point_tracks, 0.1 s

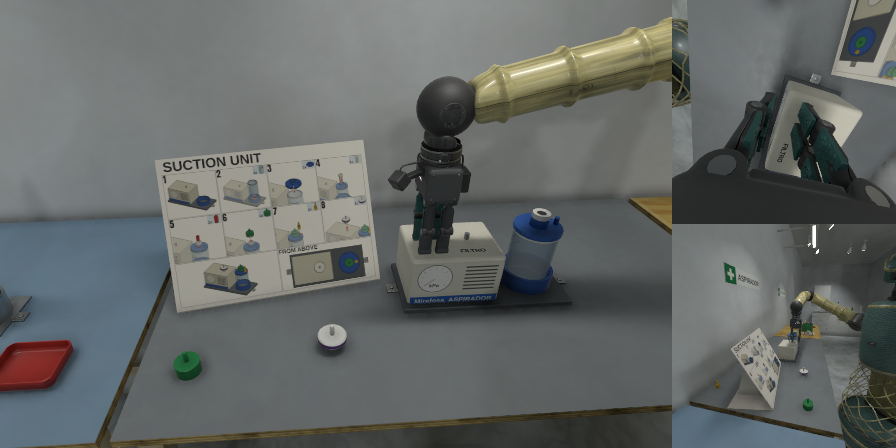R 167 23 749, 2 85 53, -7 -53 85, 32. Base. Camera 597, -1 -84 -54
0: (437.0, 174.5, 0.685)
1: (433.4, 244.6, 0.727)
2: (425.8, 228.2, 0.771)
base: (0.000, 0.000, 0.000)

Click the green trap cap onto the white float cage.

0: (407.5, 185.9, 0.677)
1: (404.8, 256.1, 0.719)
2: (399.1, 238.8, 0.763)
